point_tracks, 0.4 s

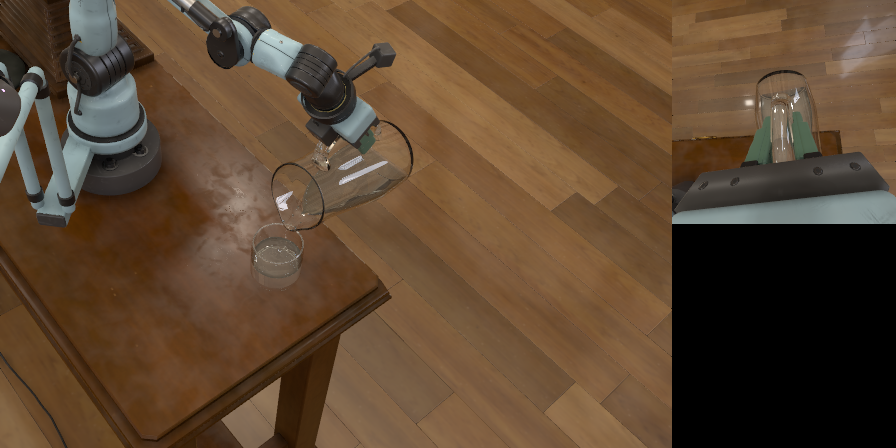R 30 -126 1078, 27 25 93, 72 59 -37, 25. Camera 947, 12 -63 -77
0: (332.7, 102.1, 0.967)
1: (344.3, 126.8, 1.087)
2: (367.3, 144.0, 1.070)

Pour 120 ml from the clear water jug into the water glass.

0: (332.2, 100.9, 0.964)
1: (350.7, 130.2, 1.079)
2: (360.8, 137.8, 1.072)
